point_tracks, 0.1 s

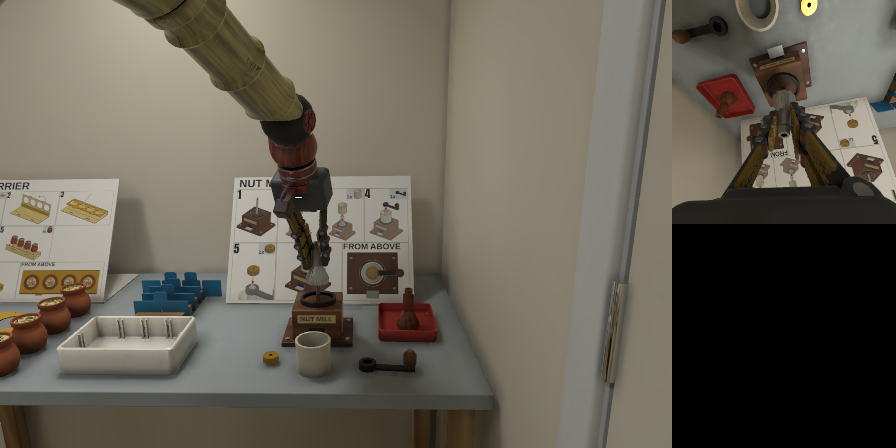R -37 58 917, 13 79 60, -96 -4 27, 19. Camera 444, -2 -97 -25
0: (304.1, 201.8, 0.845)
1: (325.1, 254.7, 0.912)
2: (305.1, 253.4, 0.923)

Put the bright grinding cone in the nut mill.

0: (304.4, 205.2, 0.845)
1: (322.7, 257.4, 0.915)
2: (307.5, 256.5, 0.922)
